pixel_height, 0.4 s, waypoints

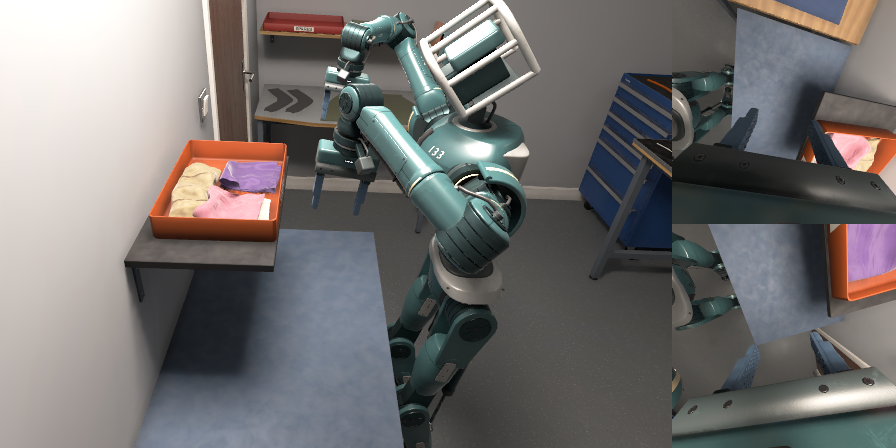R 37 495 1246, -14 99 -1, -99 -14 -1, 70. L 29 498 805, -15 99 -1, -99 -15 -2, 70. Base. Camera 1028, 3 56 83, 100 -6 0

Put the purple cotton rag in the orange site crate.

done
